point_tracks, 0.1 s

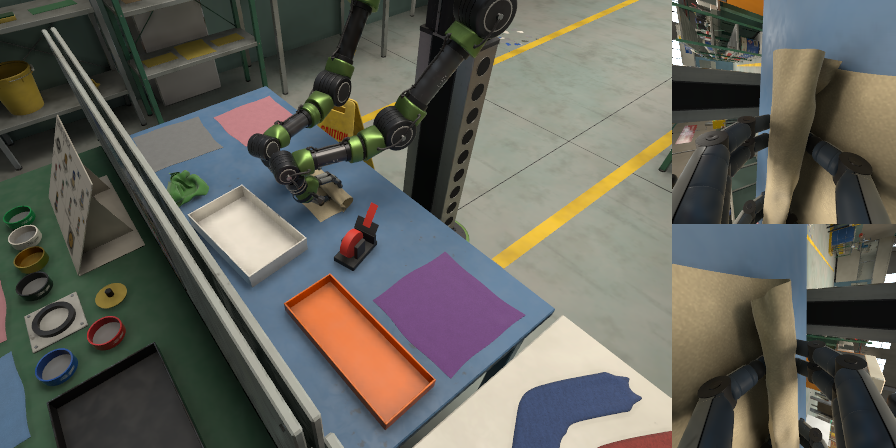R -74 -185 1447, 74 -6 67, 33 -83 -44, 11, tips 0 -14 143, 12 14 146, -12 13 146. L -6 -112 1374, 74 -5 67, -34 83 44, 20, tips 0 17 145, 12 -19 146, -12 -20 147. Base. Camera 944, -3 -69 -72
0: (284.6, 168.1, 1.367)
1: (312.0, 173.0, 1.454)
2: (314.7, 165.0, 1.440)
3: (0.000, -0.014, 0.143)
4: (0.012, 0.014, 0.146)
5: (-0.012, 0.013, 0.146)
10: (304.3, 188.4, 1.293)
11: (331.2, 193.8, 1.382)
12: (335.4, 183.2, 1.365)
13: (0.000, 0.017, 0.145)
14: (0.012, -0.019, 0.146)
15: (-0.012, -0.020, 0.147)
base: (0.000, 0.000, 0.000)

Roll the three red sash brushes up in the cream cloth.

0: (284.9, 168.5, 1.366)
1: (312.6, 171.7, 1.451)
2: (314.4, 166.3, 1.442)
3: (0.000, -0.009, 0.141)
4: (0.012, 0.011, 0.144)
5: (-0.012, 0.009, 0.144)
10: (304.6, 189.8, 1.297)
11: (332.5, 192.5, 1.382)
12: (335.0, 185.8, 1.371)
13: (0.000, 0.011, 0.142)
14: (0.012, -0.010, 0.144)
15: (-0.012, -0.011, 0.144)
